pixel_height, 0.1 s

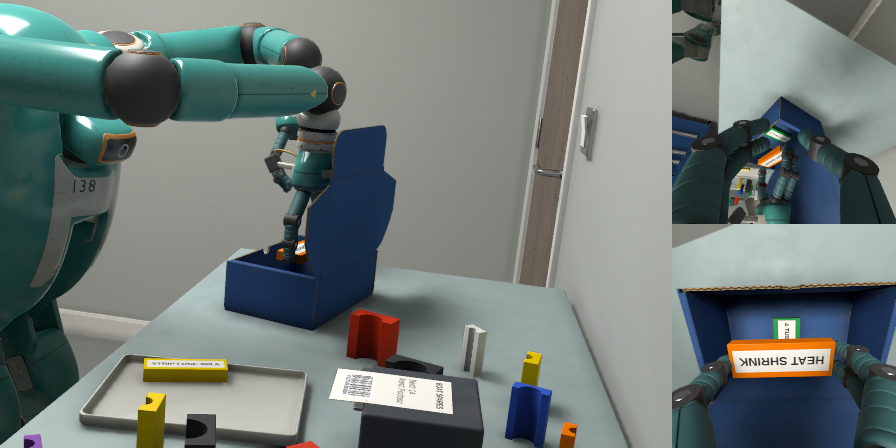R -17 300 1237, -1 100 0, 39 0 92, 104, tips 0 -63 145, 12 58 146, -12 57 146. L -39 236 1437, 9 90 -43, 98 -1 19, 30, tips 0 24 146, 12 -23 146, -12 -23 146. Base. Camera 393, 2 21 98, 100 -9 0

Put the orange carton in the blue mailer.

R308261066500504499485t500512502i500490501m500490501 L300181156500500500499t500500499i500500500m500500499 B500500500
